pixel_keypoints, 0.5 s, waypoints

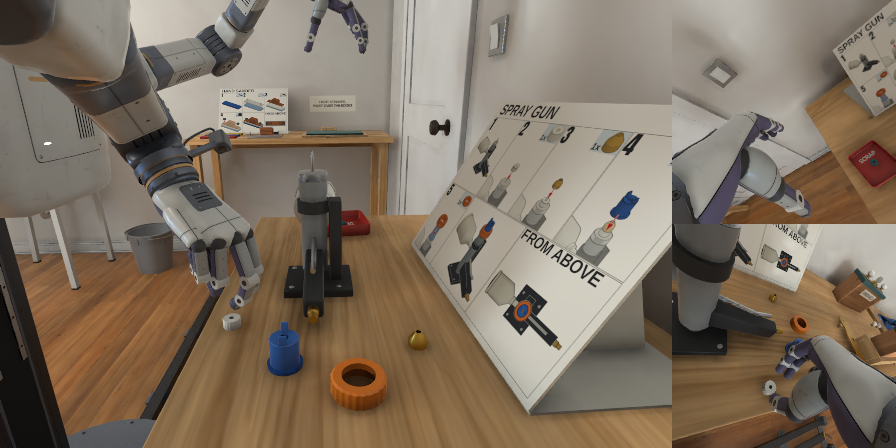R -133 82 481, 1 95 31, 84 16 -52, 28, tips 15 25 124, 24 68 125, 6 68 125, -10 40 66, -21 39 60. L -1 -385 848, 1 95 31, -100 2 -3, 96, tips 15 12 123, 21 -106 124, 4 -106 125, -13 -107 122, -28 -104 102. Camera 276, -1 -95 -31

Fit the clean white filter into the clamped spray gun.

R385492519380619520410636515t500497500i500503500m500503500r500500500l500500500 L498144500
